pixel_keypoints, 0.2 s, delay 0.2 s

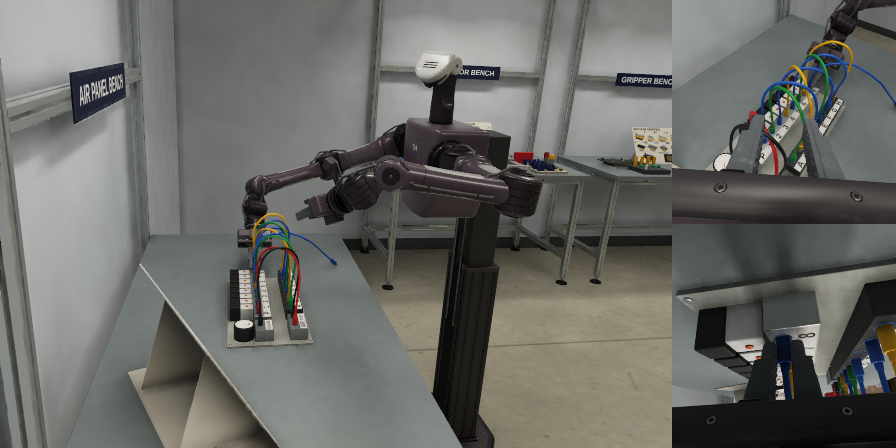R -262 134 1816, 5 90 -43, 99 0 12, 12. L -71 -24 1396, -60 23 77, 75 -16 64, 33. Base. Camera 742, 5 -95 -30

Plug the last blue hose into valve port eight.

R419515501415566502421566501 L500466500 B500500500
